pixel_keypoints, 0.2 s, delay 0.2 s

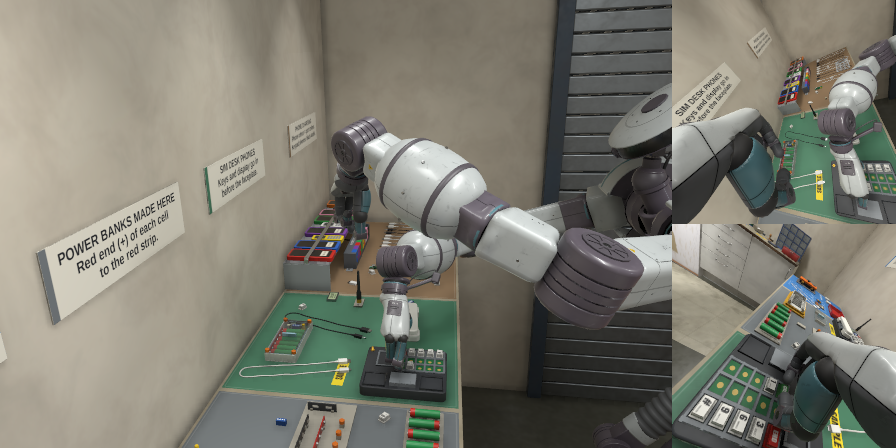R 154 342 1304, 5 95 31, -26 31 -91, 7, tips 24 38 133, 27 74 136, 8 56 78. L 38 27 1167, 4 95 31, 31 28 -91, 10, tips 24 -37 133, 26 -80 136, 9 -55 93. Base. Camera 773, -4 -95 -31

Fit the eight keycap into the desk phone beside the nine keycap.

R561642500562702503561713497t501499500i499506500m500499510 Lt500500500i500500500m500500500 B500500500
